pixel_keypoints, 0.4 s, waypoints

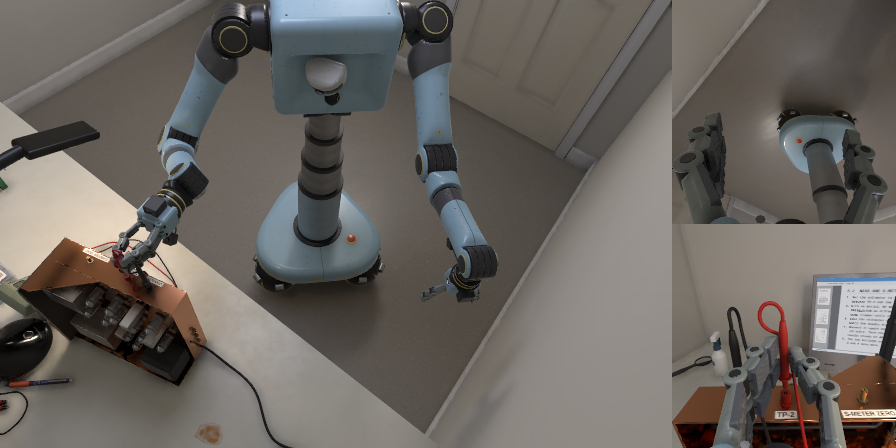R -409 73 931, -39 72 -57, -91 -37 15, 9. L 281 185 1240, -9 45 89, -99 7 -13, 104. Camera 1926, 7 -55 -83

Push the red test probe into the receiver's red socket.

R324491505291562508282556506 L624583500
